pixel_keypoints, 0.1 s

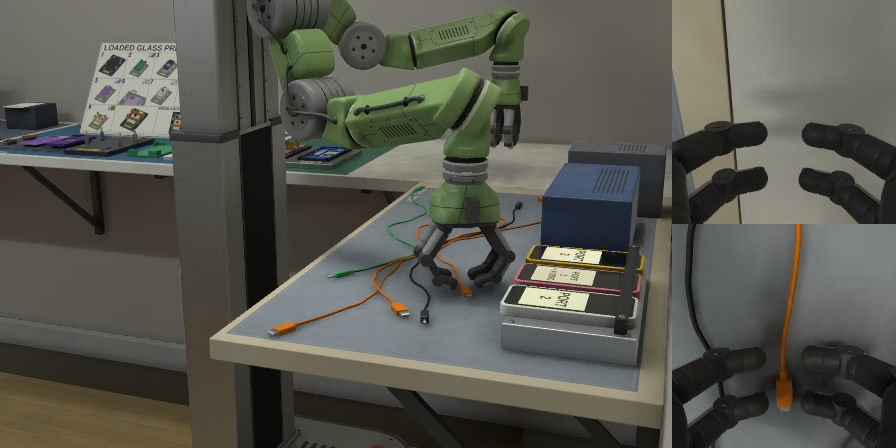R 176 85 1176, 2 96 26, 100 -4 9, 22, tips 18 -19 131, 18 19 131, -18 19 131, -18 -19 131. L 363 -166 1835, 2 96 26, 37 -25 90, 22, tips 18 19 131, 18 -19 131, -18 -19 131, -18 19 131. Base. Camera 1251, -2 -96 -26

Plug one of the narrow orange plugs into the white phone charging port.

R627476503608601503640599503t500499500i500500500m500500500r500500500 L667302500667382502663387498t500500500i500500500m500500500r500500501 B500500500
